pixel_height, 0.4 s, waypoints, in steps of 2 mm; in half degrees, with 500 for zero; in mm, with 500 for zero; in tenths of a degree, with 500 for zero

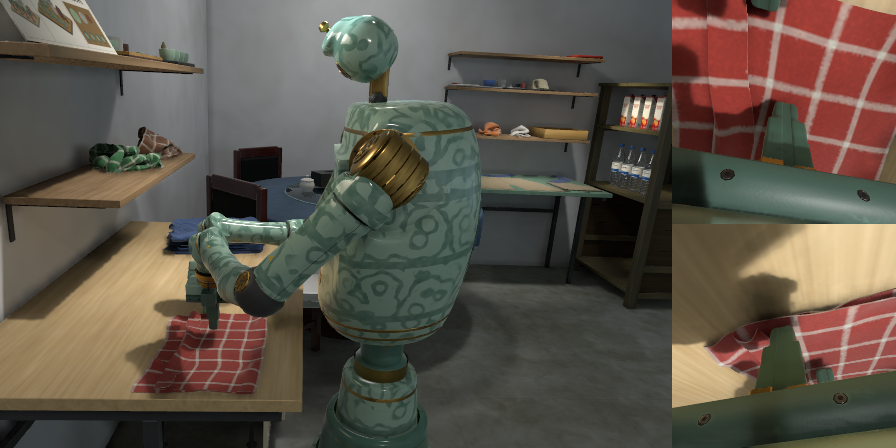R -304 572 1223, 0 90 -43, 100 1 2, 0. L -268 567 1131, 0 99 17, 100 0 4, 0. Base. Camera 1397, 1 26 97, 100 -5 0

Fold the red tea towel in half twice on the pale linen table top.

R206309410500500500500 L213328407500500500500 B500500500
